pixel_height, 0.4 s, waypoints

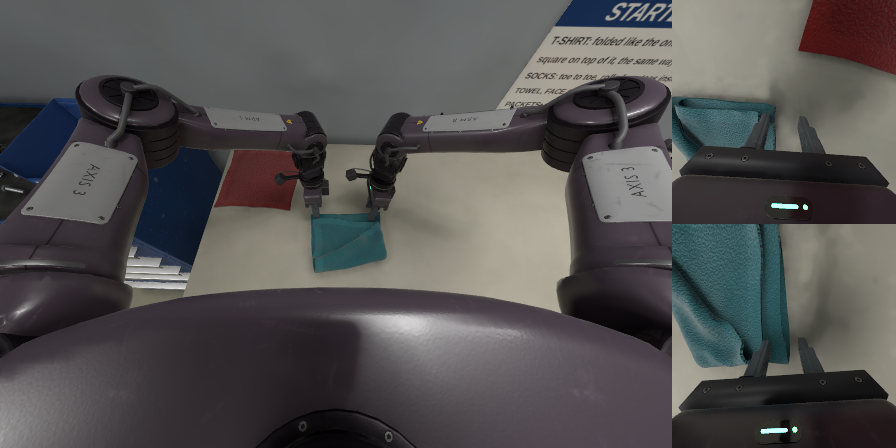R 111 626 363, -10 99 -13, -4 12 99, 40. L -63 630 375, 3 99 -12, -2 12 99, 40. Base. Head 0 63. Camera 657, 0 89 45, 100 0 0

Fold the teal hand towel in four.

R369212020500500500500 L316210018500500500500 B500500500 E500500
